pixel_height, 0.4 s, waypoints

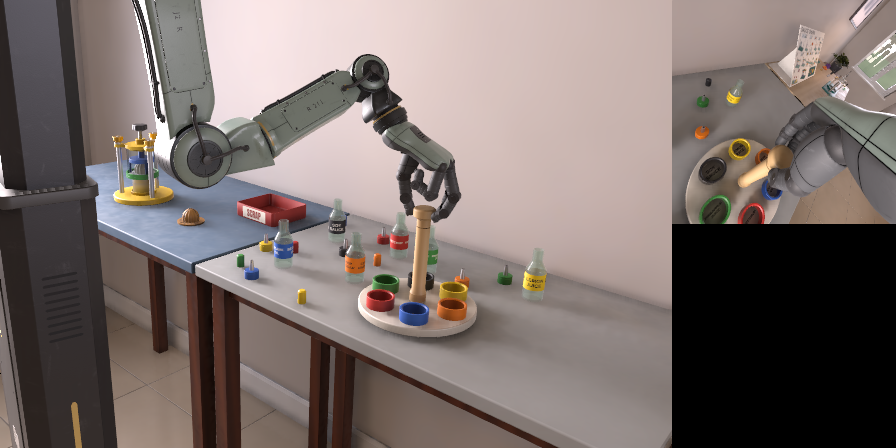R 177 352 1138, 0 100 1, 91 0 -41, 33, tips 20 30 149, 31 82 150, 8 82 150, -13 52 68. Base. Camera 561, 1 32 95, 100 -4 0

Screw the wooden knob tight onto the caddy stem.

R423208208500566501499t500499500i500501500m500501500r499499499 B500500500
